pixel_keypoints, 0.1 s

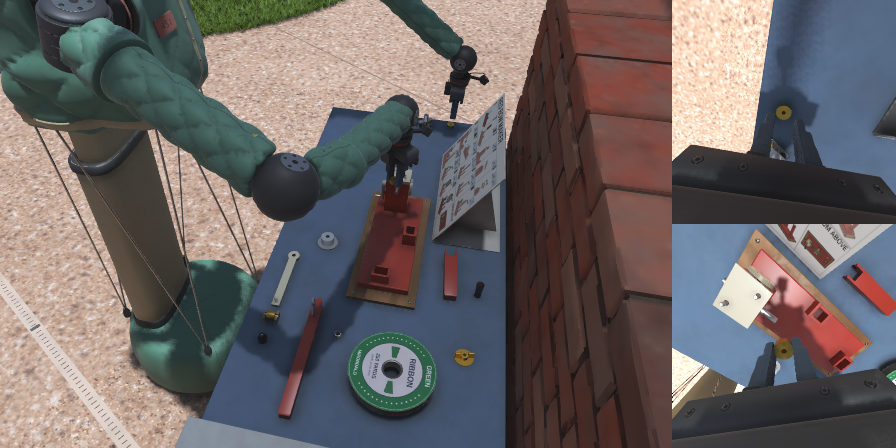R 158 -120 1455, 0 72 70, 64 53 -55, 23. L 420 -396 1934, 0 71 70, -22 68 -70, 25. Base. Camera 1131, 0 -72 -70

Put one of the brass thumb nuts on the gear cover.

R561356524554408518560413527 L621289500 B500500500
